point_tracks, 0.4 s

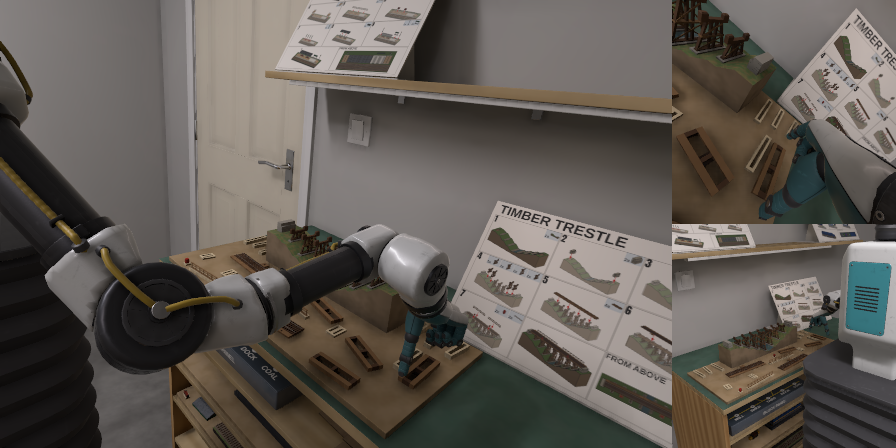R 146 217 669, -8 94 33, 67 -19 72, 71, tips 15 -11 123, 15 105 124, 6 43 74, -10 40 66, -22 39 60. Base. Camera 462, 9 -94 -32
0: (433.7, 288.9, 0.630)
1: (407.4, 364.0, 0.637)
2: (435.0, 341.2, 0.702)
3: (0.015, -0.011, 0.123)
4: (0.015, 0.105, 0.124)
5: (0.006, 0.043, 0.074)
6: (-0.010, 0.040, 0.066)
7: (-0.022, 0.039, 0.060)
base: (0.000, 0.000, 0.000)

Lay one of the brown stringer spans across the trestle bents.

0: (433.1, 292.9, 0.633)
1: (407.1, 367.5, 0.640)
2: (434.3, 344.9, 0.704)
3: (0.015, -0.010, 0.124)
4: (0.015, 0.104, 0.125)
7: (-0.021, 0.039, 0.060)
